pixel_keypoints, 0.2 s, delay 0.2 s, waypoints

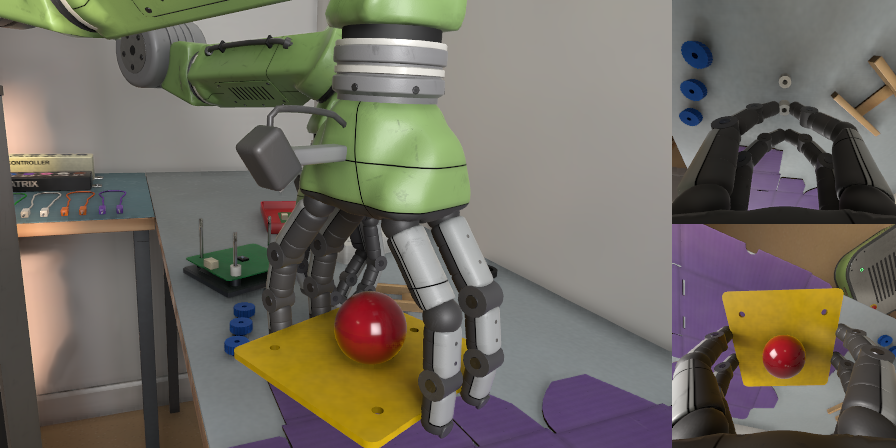R 20 76 322, -5 96 26, -70 -22 68, 110, tips 19 -63 148, 18 63 147, -18 63 147, -18 -63 147. L 4 84 600, 1 99 17, 86 -10 50, 8, tips 18 12 146, 18 -12 146, -18 -4 146, -18 7 146. Base. Camera 270, 4 -96 -26

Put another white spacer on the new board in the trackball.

R545393503612742522469636487t500516502i500472502m500473502r500533502 L503394481512552479497556485t500490496i500515494m500516492r500485493 B500500500
